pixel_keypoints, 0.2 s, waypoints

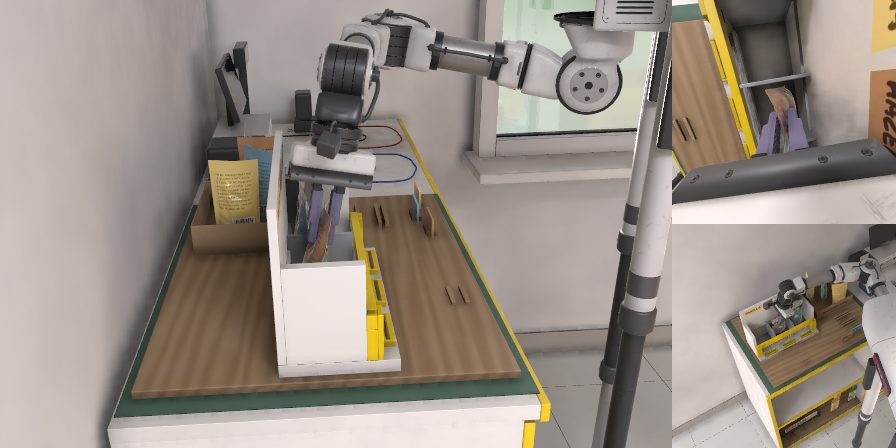R -21 14 969, -15 97 21, -98 -12 -16, 12. Base. Camera 527, -3 -92 -40

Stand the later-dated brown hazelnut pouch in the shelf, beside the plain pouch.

R497386500500517501468510498 B500500500
